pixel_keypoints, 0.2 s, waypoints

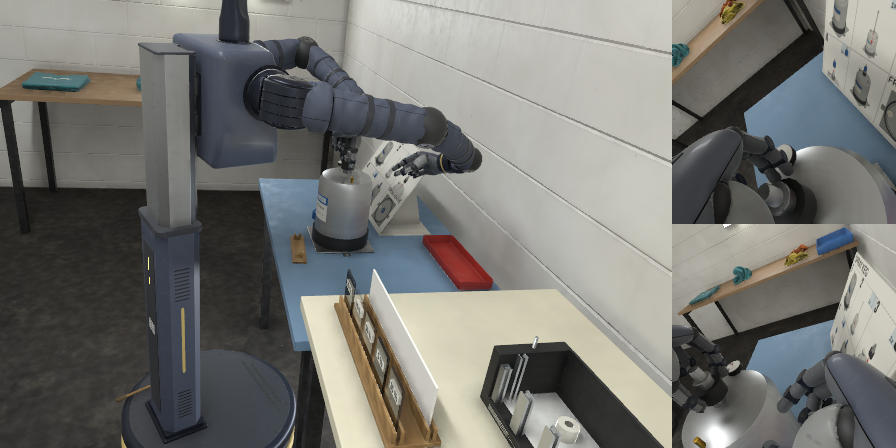R 185 -161 1611, -91 39 15, -4 -42 91, 16, tips 15 25 124, 16 68 126, 6 44 74, -10 40 66, -21 39 60. L 39 -193 1646, -10 90 42, 23 43 -87, 49, tips 15 -15 124, 24 -79 126, 6 -79 125, -10 -40 66, -21 -39 59. Base. Camera 1502, 10 -90 -42

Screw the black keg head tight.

R597395500561421502559417497t500500500i500499500m500500500r500500500l500500499 L516349500514410502510401498t500496500i500505500m500505500r500500500l500500500 B500500500
